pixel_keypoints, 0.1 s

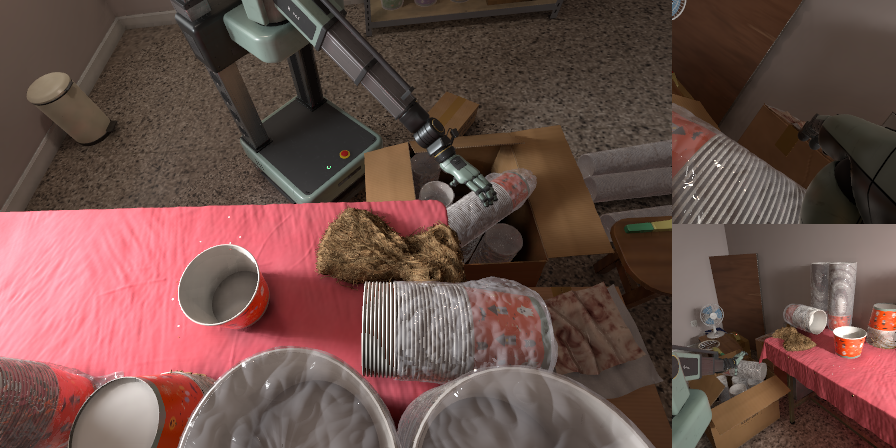R 420 -90 1046, 40 75 53, 42 37 -83, 96, tips 15 -36 106, 21 130 107, 4 130 108, -13 131 105. Camera 1450, -13 -47 -87

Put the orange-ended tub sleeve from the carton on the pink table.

R630422520623460519651479522t500500500r500500500
